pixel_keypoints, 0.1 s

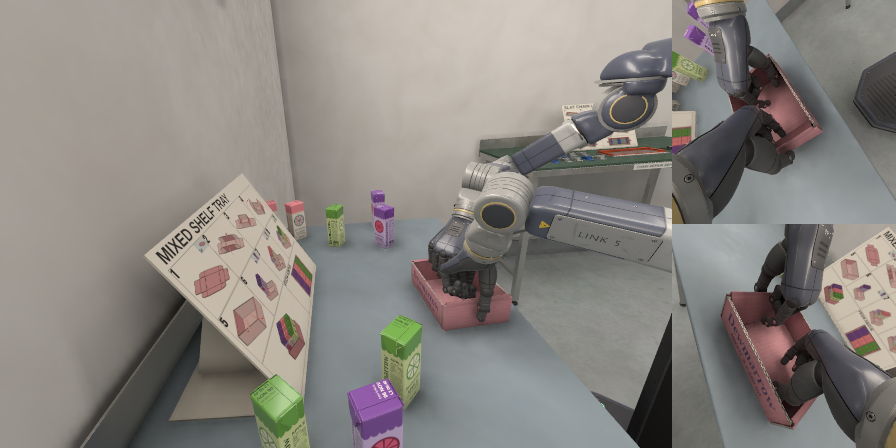R 261 128 702, 6 93 36, -75 28 -59, 18, tips 15 24 124, 15 70 126, 7 43 74, -10 40 66, -21 39 60. L 259 159 583, 10 99 12, 10 11 -99, 10, tips 15 -35 124, 15 -76 125, 6 -44 74, -10 -40 66, -22 -39 60. Base. Camera 1293, -7 -93 -37

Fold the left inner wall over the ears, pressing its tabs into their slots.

R620520510622587514610599509t501495501i500500501m500500500r500500500l500500500 L636533494642632500635625491t499498500i500500500m500500499r500500500l501500500
